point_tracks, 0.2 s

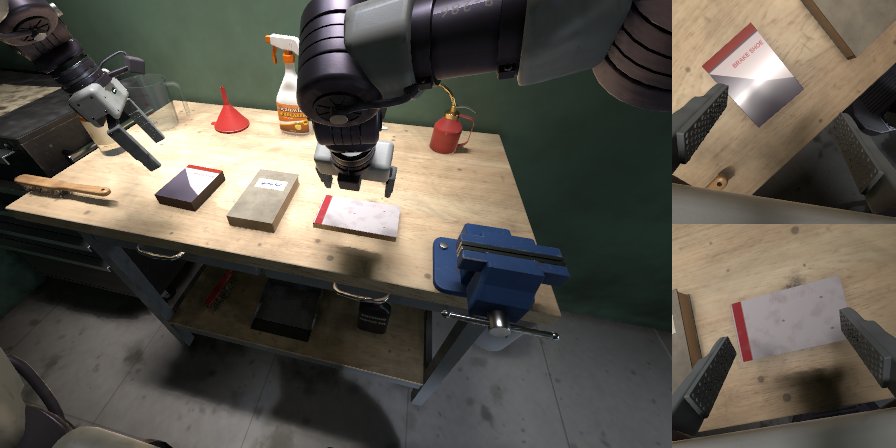R 41 -73 542, 12 23 96, 97 18 -17, 104. L -367 -152 578, 32 58 75, 34 66 -67, 104. Camera 1358, 0 -71 -71
0: (352.8, 155.1, 0.426)
1: (325.3, 179.4, 0.553)
2: (389.8, 189.5, 0.532)
10: (97.1, 92.6, 0.489)
11: (150.1, 163.7, 0.537)
12: (155.4, 133.5, 0.620)

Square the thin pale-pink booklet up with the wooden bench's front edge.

0: (351.8, 144.4, 0.401)
1: (323.3, 172.6, 0.527)
2: (391.0, 182.9, 0.506)
10: (97.7, 92.8, 0.490)
11: (150.6, 163.8, 0.538)
12: (155.7, 133.6, 0.621)
